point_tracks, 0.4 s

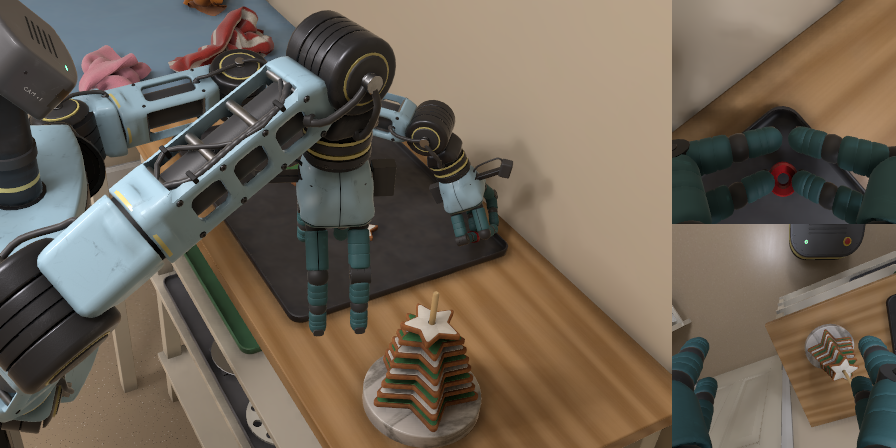R -5 46 830, -4 79 61, -12 -61 78, 112, tips 19 -66 131, 19 66 131, -19 66 131, -19 -66 131. L 250 21 1436, 47 76 44, -23 59 -78, 3, tips 19 10 107, 19 -9 107, -19 -14 109, -19 14 109. Base. Camera 912, 4 -79 -61
0: (334.5, 166.1, 0.757)
1: (337.7, 318.9, 0.778)
2: (322.1, 228.3, 0.882)
3: (0.019, -0.066, 0.131)
4: (0.019, 0.066, 0.131)
5: (-0.019, 0.066, 0.131)
6: (-0.019, -0.066, 0.131)
10: (456.6, 178.4, 1.384)
11: (486.0, 239.9, 1.427)
12: (487.3, 231.5, 1.445)
13: (0.019, 0.010, 0.107)
14: (0.019, -0.009, 0.107)
15: (-0.019, -0.014, 0.109)
16: (-0.019, 0.014, 0.109)
base: (0.000, 0.000, 0.000)

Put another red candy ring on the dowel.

0: (334.2, 166.3, 0.757)
1: (337.4, 319.1, 0.778)
2: (321.9, 228.4, 0.881)
10: (452.9, 166.8, 1.279)
11: (483.5, 233.7, 1.324)
12: (485.0, 225.8, 1.340)
13: (0.019, 0.009, 0.106)
14: (0.019, -0.007, 0.105)
15: (-0.019, -0.006, 0.105)
16: (-0.019, 0.006, 0.104)
